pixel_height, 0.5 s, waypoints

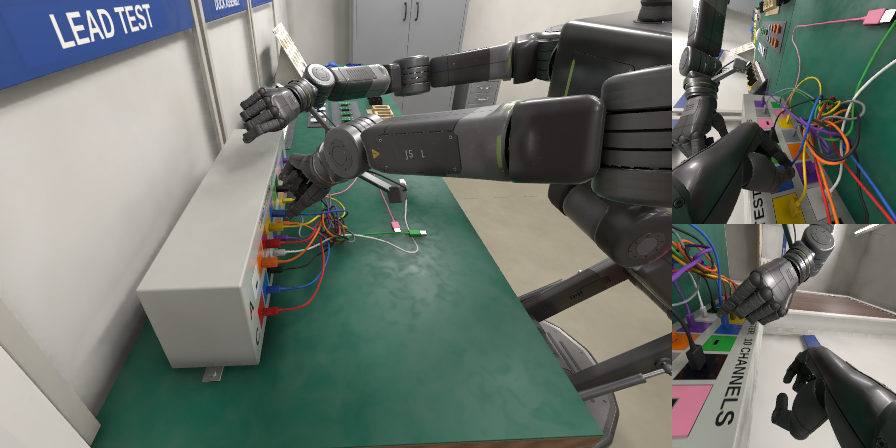R -180 237 624, -83 42 -37, 21 -37 -90, 6, tips 17 32 106, 18 62 108, 6 43 74, -10 40 66, -21 39 59. L -88 335 538, -63 78 -2, 3 0 -100, 0, tips 16 -39 125, 17 -51 125, 7 -44 63, -10 -42 57, -22 -41 51. Base. Camera 431, -1 56 83, 100 2 0

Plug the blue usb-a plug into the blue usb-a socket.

R240140195500500500499t500499500i500500500m500500500r500500500l500500500 L284209097500500502500t501478491i504521490m500500500r499500500l500500500 B500500500
